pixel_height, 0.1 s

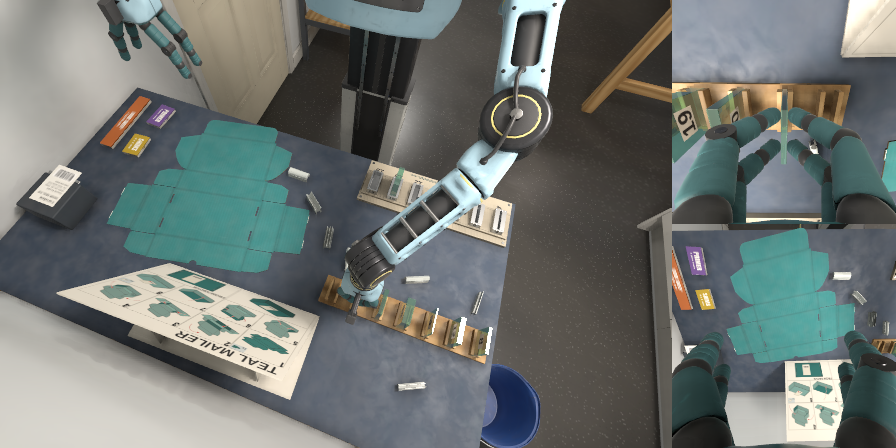R -325 421 550, 0 100 0, 94 0 -35, 112, tips 19 -66 131, 19 66 131, -19 66 131, -19 -66 131. L 67 753 183, 0 100 0, -94 0 35, 6, tips 19 11 131, 19 -11 131, -19 -11 131, -19 11 131. Base. Camera 830, 2 90 43, 100 -2 0

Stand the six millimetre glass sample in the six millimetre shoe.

R159055410i500500500m500500500r500500500 L358292078500500500494t500489495i500517492m500518492r500483492 B500500500
